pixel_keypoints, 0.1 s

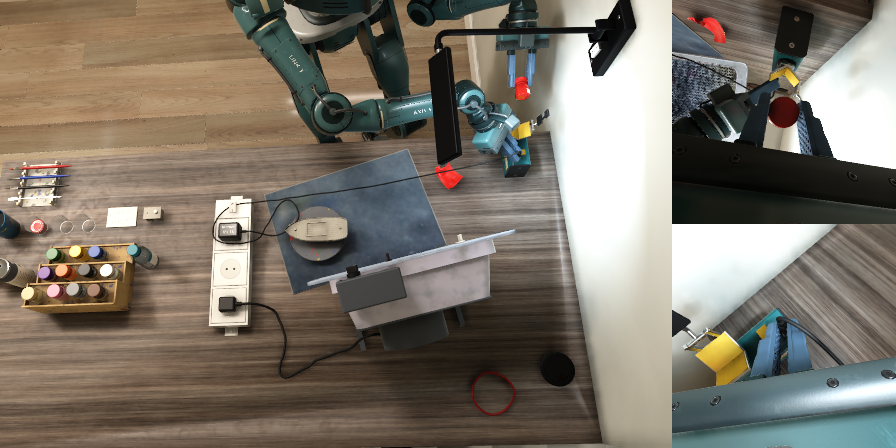R 428 -168 1278, 67 53 52, -48 84 -25, 9. L 439 -340 1273, 5 96 28, 100 -4 -7, 30. Base. Camera 2039, -7 -32 -94

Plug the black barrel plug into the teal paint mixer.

R651347501679390501675400502 L684207500691286500673287500 B500500500
